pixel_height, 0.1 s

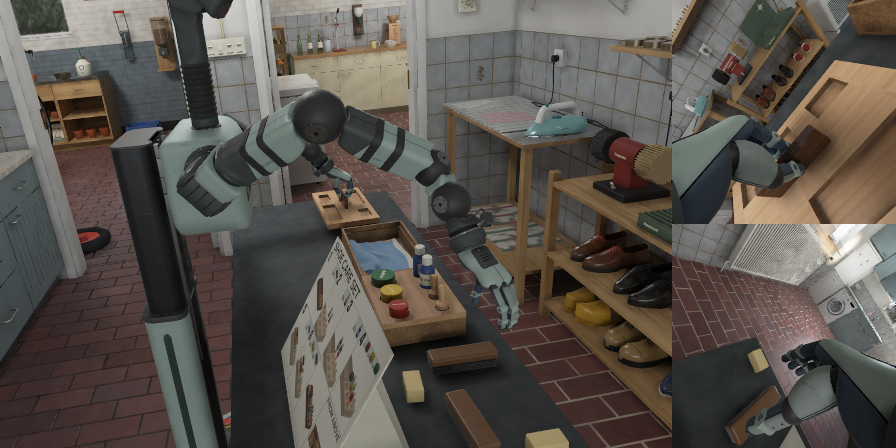R 233 529 818, 0 100 0, 48 0 -88, 76, tips 13 -5 105, 18 84 105, 3 84 105, -11 84 102. L -24 650 1774, 0 100 0, -99 0 -16, 6, tips 13 -28 105, 18 -46 107, 4 -47 105, -10 -46 102. Base. Camera 728, -3 39 92, 100 8 0

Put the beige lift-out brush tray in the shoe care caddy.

R492309199500500500501t500500500i500500500m500500500r500500500 L343196080500500500494t503466482i497524489m501509495r501505498
